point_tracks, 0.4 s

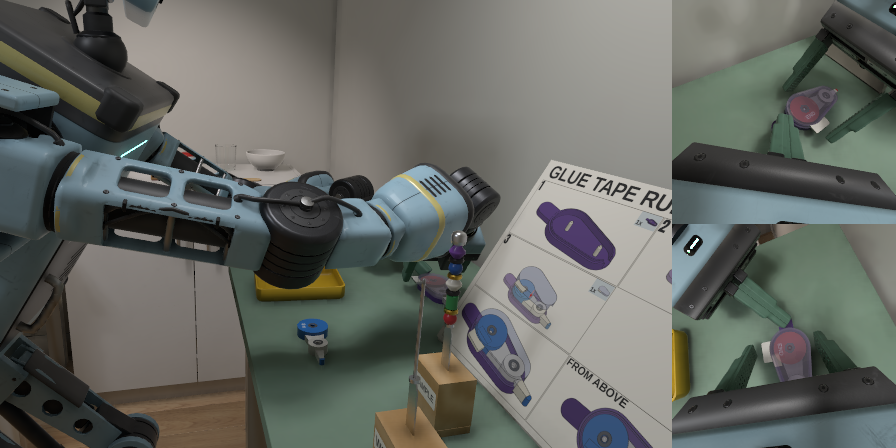R 171 89 947, -13 62 77, 99 1 16, 80. L 165 86 993, 64 70 -30, -58 20 -79, 0. Camera 367, 5 -96 -27
0: (449.7, 232.2, 0.854)
1: (403.2, 272.8, 0.939)
2: (456.4, 272.3, 0.955)
10: (379.9, 223.8, 1.029)
11: (420.0, 270.0, 0.985)
12: (424.8, 267.1, 1.001)

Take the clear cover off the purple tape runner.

0: (451.3, 233.1, 0.854)
1: (404.5, 273.6, 0.939)
2: (457.7, 273.2, 0.955)
10: (380.2, 229.6, 1.032)
11: (419.0, 277.0, 0.990)
12: (423.8, 274.1, 1.006)
